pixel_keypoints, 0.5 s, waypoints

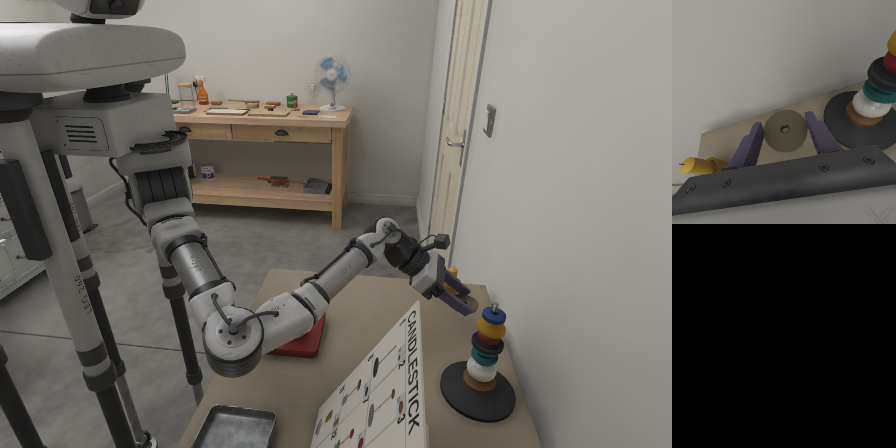R 272 161 835, 79 61 7, -25 42 -87, 58. Base. Camera 617, 0 -90 -44

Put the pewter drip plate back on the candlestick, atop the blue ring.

R570507292624563275619594272 B500500500
